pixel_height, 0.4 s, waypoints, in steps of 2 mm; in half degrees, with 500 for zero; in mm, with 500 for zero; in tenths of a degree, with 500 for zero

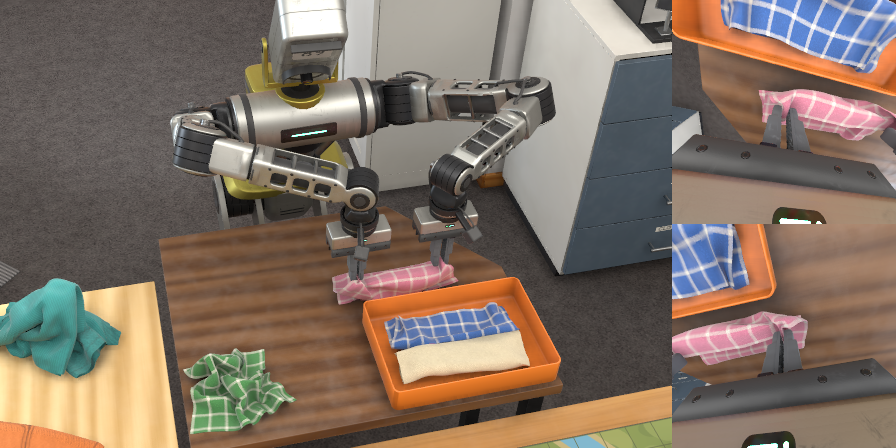R 66 1285 1279, 0 100 0, -97 0 -26, 3. L 228 1283 1322, -1 100 1, -97 0 -25, 9. Base. Camera 2164, 1 67 74, 100 -2 0

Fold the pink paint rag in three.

R356275438500500500501 L440260439500501500499 B500500500
